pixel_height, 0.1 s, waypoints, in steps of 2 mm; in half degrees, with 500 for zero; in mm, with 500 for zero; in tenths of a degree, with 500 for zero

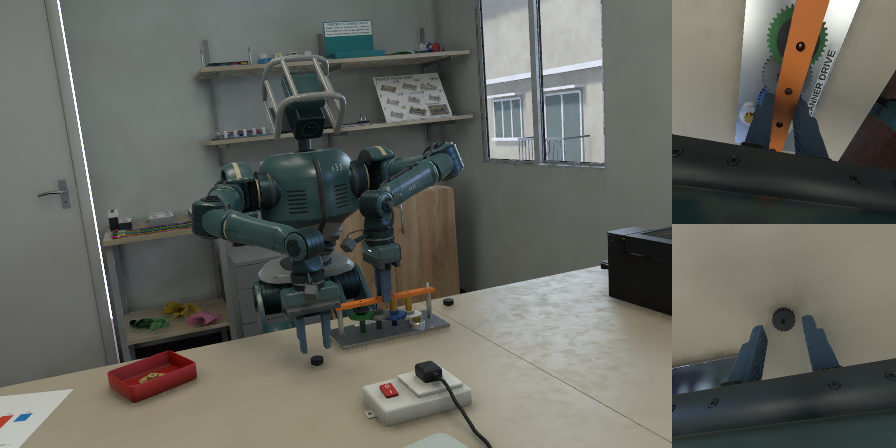R -86 438 1155, 0 100 0, -95 0 -32, 38. L 71 395 1312, 0 100 0, -32 0 95, 21. Base. Camera 1233, -2 17 99, 100 10 0

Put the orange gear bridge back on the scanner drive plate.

R314343397500500500500 L383294419499501500515 B500500500
